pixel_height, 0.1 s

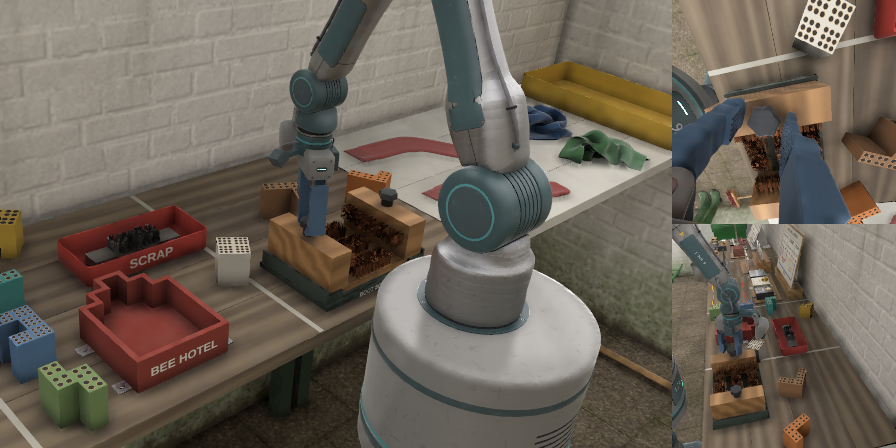R 22 710 1309, 1 100 -1, -28 1 96, 48. Base. Camera 843, 5 48 88, 99 -11 0

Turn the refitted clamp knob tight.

R301217132499439501501 B500500500
